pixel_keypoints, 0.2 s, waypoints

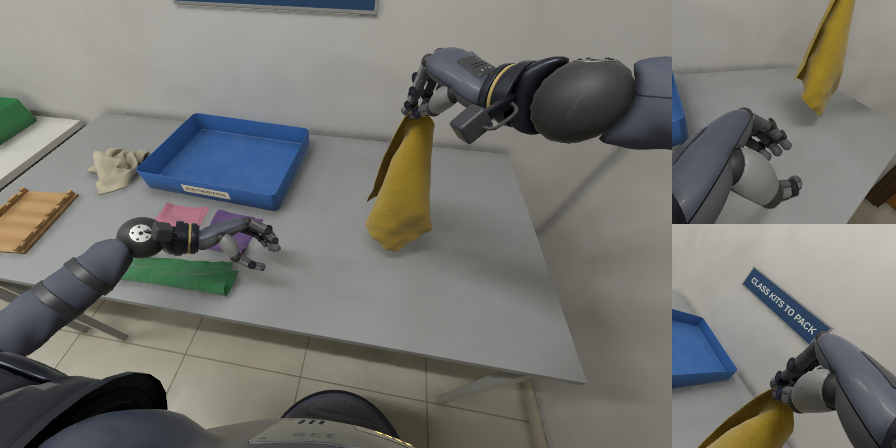R 122 -186 436, -27 10 96, -38 -92 -1, 0, tips 14 40 125, 22 48 125, 4 51 126, -13 47 122, -28 49 109. L -146 66 573, 71 64 31, -50 76 -43, 34, tips 15 -22 124, 21 -71 125, 4 -71 125, -13 -71 122, -28 -74 109. Base. Head 10 52. Camera 642, 0 -61 -79

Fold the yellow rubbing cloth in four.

R628250500578337500571316500t503522492i498491496m500493497r500501500l500500500 L383491499424560501437532497t500500500i500501500m500500500r500501500l500500500 B500500499 E500500
